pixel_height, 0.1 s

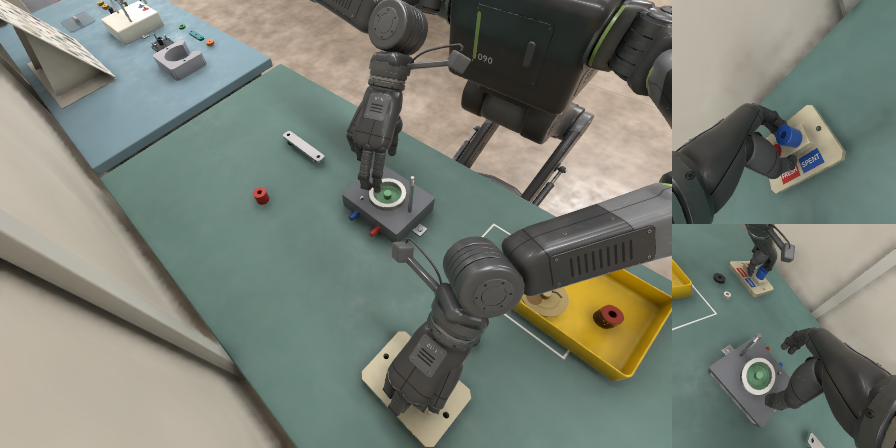R 25 481 437, 0 100 0, -45 0 -89, 77, tips 15 1 124, 24 93 125, 6 93 125, -10 41 59, -22 40 54. L 46 571 88, 8 99 -9, 73 0 69, 32, tips 15 -24 124, 24 -71 125, 6 -71 125, -10 -40 63, -21 -39 57. Base. Camera 606, -11 83 55, 99 13 0

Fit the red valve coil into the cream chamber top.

R361152161500504500499m500500500r500499503l501500503 L414379041500500500485t503471491i498516496m500514495r500500498l501500498 B500500500
